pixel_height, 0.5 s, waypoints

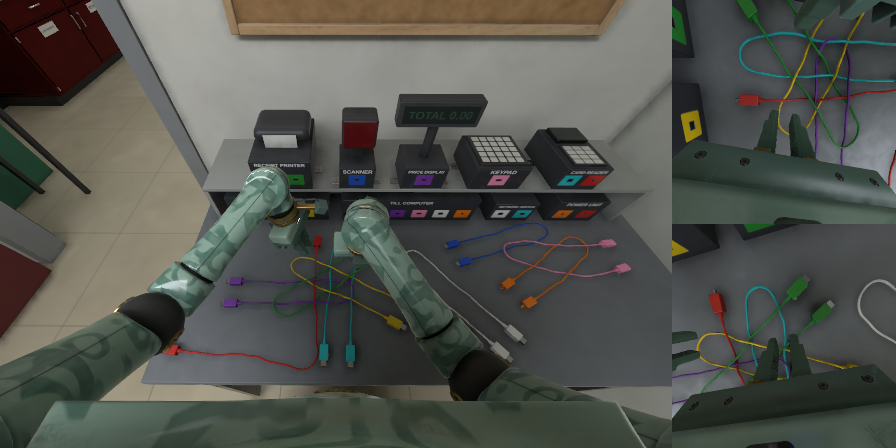R 52 558 317, 0 97 26, 100 0 0, 16. L -78 557 345, 26 96 -6, -25 1 -97, 17. Base. Head 0 53. Camera 627, 0 80 60, 100 0 0

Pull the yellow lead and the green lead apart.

R356256069500500500500 L304246070500500500500 B510500500
